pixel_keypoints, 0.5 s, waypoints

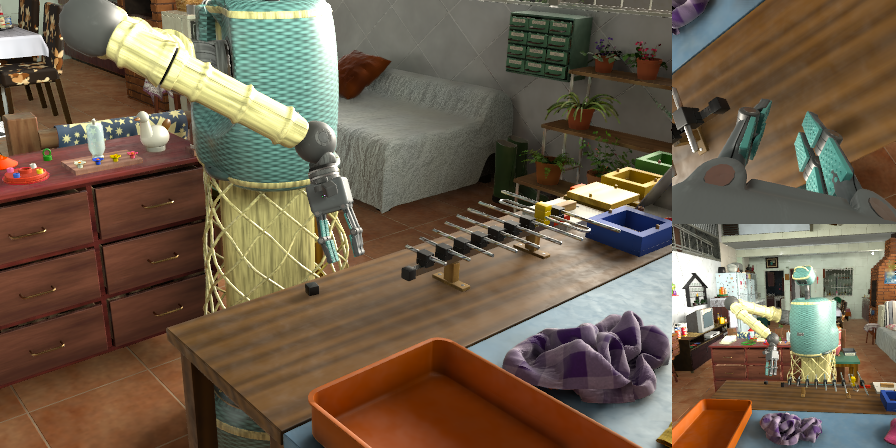R 17 55 1499, 26 97 -3, -93 26 25, 44. Base. Camera 706, 0 -93 -37

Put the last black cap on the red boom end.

R467463544498530523469541505 B500500500
